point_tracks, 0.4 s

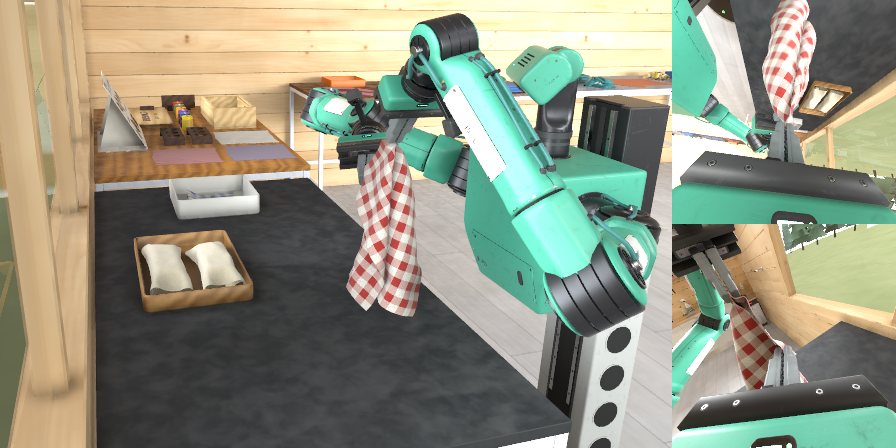R 52 -82 1188, -9 57 -82, -98 8 16, 2. L 95 -144 1093, -24 47 85, -95 9 -31, 2. Base. Camera 649, 2 -94 -33
0: (368.0, 143.3, 1.286)
1: (371.1, 175.3, 1.186)
2: (358.6, 176.4, 1.190)
10: (420.3, 85.1, 0.991)
11: (388.3, 133.3, 1.089)
12: (400.9, 132.7, 1.096)
base: (0.000, 0.000, 0.000)

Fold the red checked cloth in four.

0: (362.7, 119.4, 1.295)
1: (369.4, 158.1, 1.207)
2: (358.7, 160.9, 1.211)
10: (421.7, 98.0, 0.988)
11: (389.1, 141.4, 1.090)
12: (400.6, 140.8, 1.097)
